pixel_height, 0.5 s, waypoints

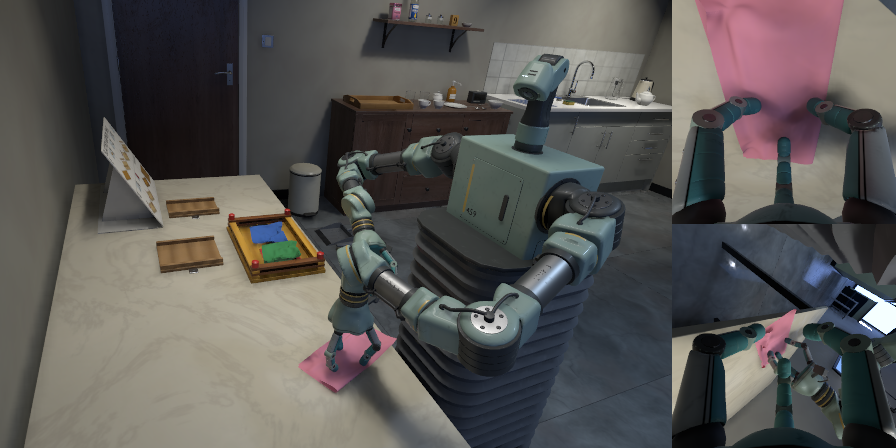R 159 623 967, 23 60 -76, 17 -80 -58, 50, tips 0 -33 147, 28 17 147, -28 16 147. L 83 678 765, 0 100 0, 99 0 -17, 60, tips 0 38 146, 33 -19 147, -33 -19 147. Base. Camera 693, 4 43 90, 100 -9 0

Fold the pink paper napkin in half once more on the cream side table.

R385305051500500500499t500500500i500500500m500500500 L348351014500553500501t500500500i502500500m500500499 B500500500
